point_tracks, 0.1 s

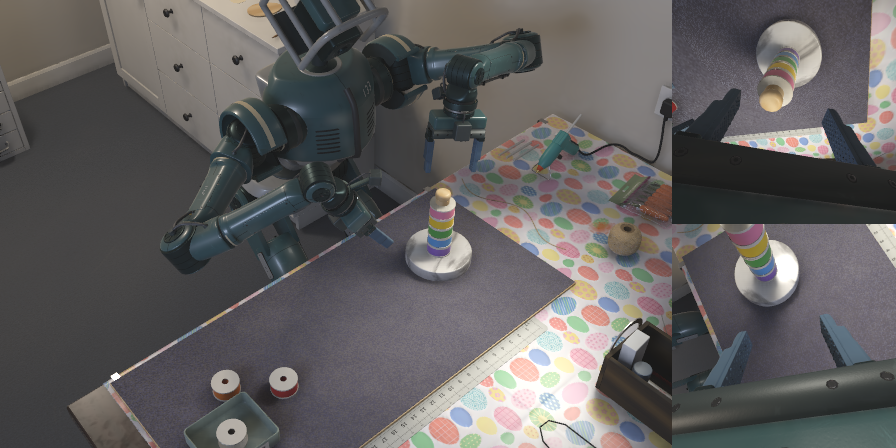R 85 10 1630, 57 42 70, 40 61 -69, 76. L 243 -124 1686, -6 86 51, 98 -3 18, 90. Base. Camera 1306, -3 -74 -67
0: (343.2, 202.1, 1.545)
1: (366.3, 213.8, 1.662)
2: (386.6, 242.3, 1.597)
10: (457.6, 112.3, 1.625)
11: (474.3, 164.3, 1.695)
12: (424.5, 165.3, 1.676)
base: (0.000, 0.000, 0.000)

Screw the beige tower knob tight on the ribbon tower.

0: (343.3, 202.1, 1.545)
1: (366.3, 213.8, 1.663)
2: (386.6, 242.3, 1.597)
10: (462.5, 102.3, 1.649)
11: (476.6, 157.3, 1.712)
12: (429.2, 156.7, 1.681)
